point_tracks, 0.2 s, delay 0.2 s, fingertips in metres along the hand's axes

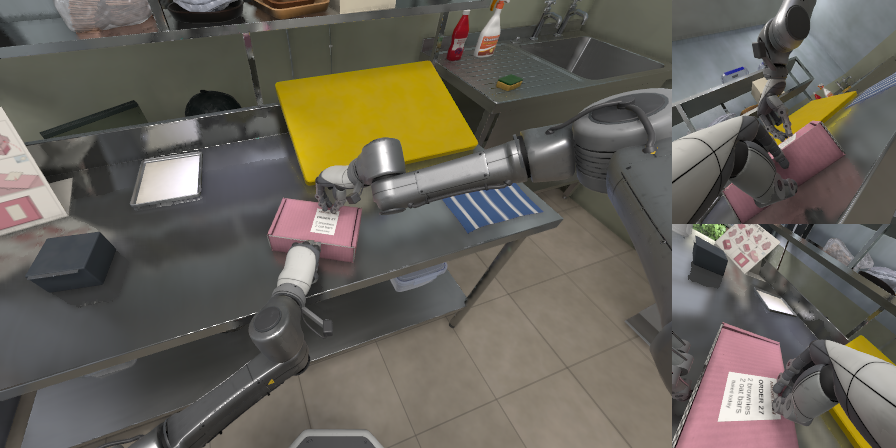R -14 -45 765, -6 62 79, -78 -52 35, 5, tips 17 40 134, 26 61 136, 7 61 135, -10 43 71. L -48 82 711, 13 0 99, -13 99 2, 8, tips 16 -33 135, 17 -68 136, 7 -47 81, -11 -43 72. Base. Head 0 49. Camera 1479, 0 -66 -75
0: (331.9, 171.1, 0.670)
1: (333.1, 208.2, 0.760)
2: (325.8, 203.5, 0.769)
3 thumb: (0.017, 0.040, 0.134)
4 index: (0.026, 0.061, 0.136)
5 middle: (0.007, 0.061, 0.135)
6 ring: (-0.010, 0.043, 0.071)
10: (303.6, 263.8, 0.592)
11: (314.4, 262.5, 0.711)
12: (315.9, 251.0, 0.711)
13 thumb: (0.016, -0.033, 0.135)
14 index: (0.017, -0.068, 0.136)
15 middle: (0.007, -0.047, 0.081)
16 ring: (-0.011, -0.043, 0.072)
base: (0.000, 0.000, 0.000)
head: (0.001, 0.850)

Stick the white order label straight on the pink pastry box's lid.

0: (327.1, 177.1, 0.667)
1: (329.5, 214.1, 0.755)
2: (321.7, 209.1, 0.765)
3 thumb: (0.017, 0.039, 0.135)
5 middle: (0.007, 0.061, 0.136)
6 ring: (-0.011, 0.043, 0.071)
10: (303.8, 264.1, 0.592)
11: (314.5, 262.7, 0.712)
12: (316.1, 251.3, 0.711)
13 thumb: (0.016, -0.033, 0.134)
14 index: (0.017, -0.068, 0.135)
16 ring: (-0.011, -0.044, 0.072)
head: (0.004, 0.850)
